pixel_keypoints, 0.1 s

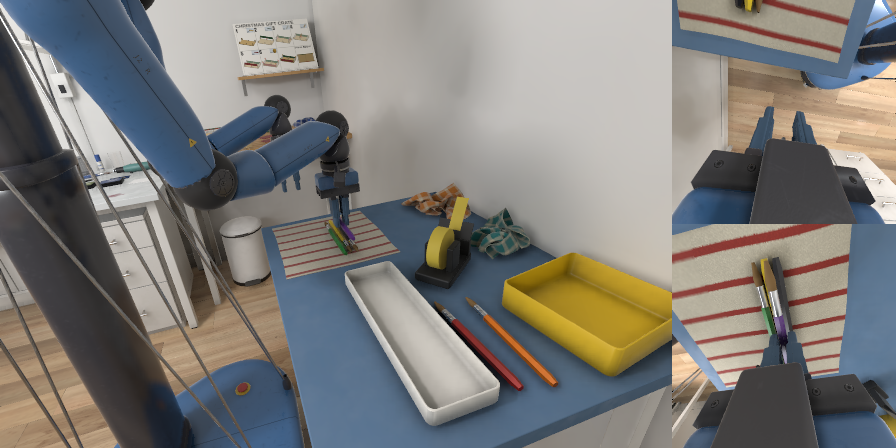R 12 -9 840, 10 90 42, 96 -21 21, 12. L -134 -111 1016, 14 95 26, -96 20 -22, 29. Base. Camera 397, -10 -90 -42

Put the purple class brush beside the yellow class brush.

R499428509500499510509495508 L447383500 B500500500
